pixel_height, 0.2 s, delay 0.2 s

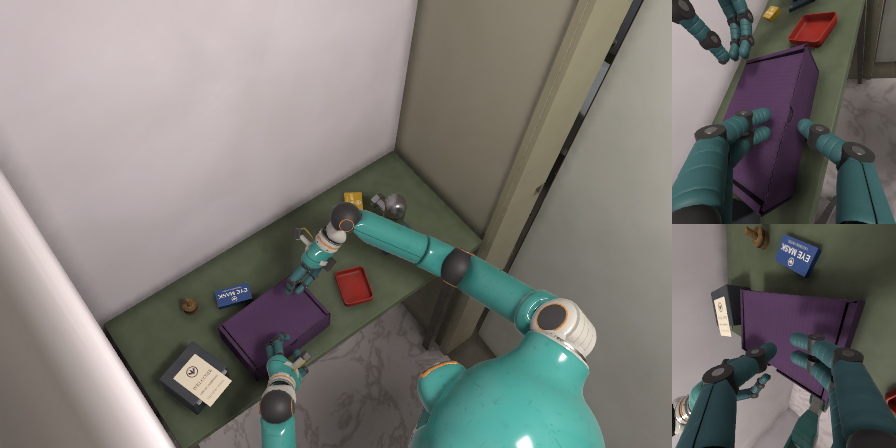R -62 1523 774, -52 76 -38, 47 63 61, 14, tips 0 -17 146, 12 15 146, -12 15 147. L -66 1564 635, 7 60 80, 69 55 -47, 29, tips 0 24 145, 12 -22 146, -12 -23 147. Base. Camera 1660, 2 85 53, 100 -3 0

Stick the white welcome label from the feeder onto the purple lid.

R293287136499500500499t500500500i500500500m500500500 L278364090508479526501t500500499i500500500m500500500 B500500500
